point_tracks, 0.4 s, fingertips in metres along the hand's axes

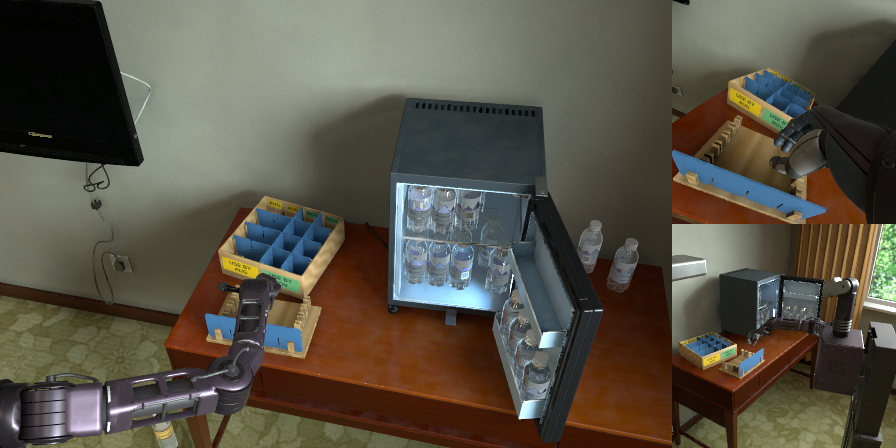R -198 186 1698, -25 59 77, 35 -68 64, 13, tips 12 26 104, 20 52 105, 5 52 105, -8 34 55, -18 33 50. Base. Camera 1425, -3 -75 -66
0: (263.5, 271.4, 1.606)
1: (252.8, 302.3, 1.688)
2: (258.3, 292.4, 1.709)
3 thumb: (0.012, 0.026, 0.104)
4 index: (0.020, 0.052, 0.105)
5 middle: (0.005, 0.052, 0.105)
6 ring: (-0.008, 0.034, 0.055)
7 little: (-0.018, 0.033, 0.050)
base: (0.000, 0.000, 0.000)

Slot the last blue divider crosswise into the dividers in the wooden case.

0: (264.9, 279.8, 1.615)
1: (254.0, 310.6, 1.696)
2: (259.0, 300.5, 1.717)
3 thumb: (0.012, 0.027, 0.104)
6 ring: (-0.008, 0.033, 0.055)
7 little: (-0.018, 0.033, 0.049)
